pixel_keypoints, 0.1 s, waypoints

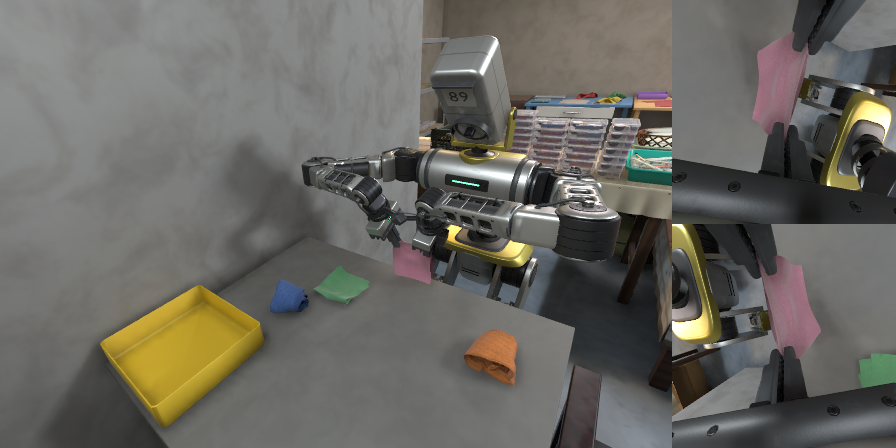R 181 54 972, 47 67 57, -53 73 -42, 3. L 257 76 915, 17 59 79, 53 -73 43, 3. Base. Camera 637, -8 -89 -45

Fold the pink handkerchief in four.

R544490507562525508560531512 L592509509594535513589549510 B500500500
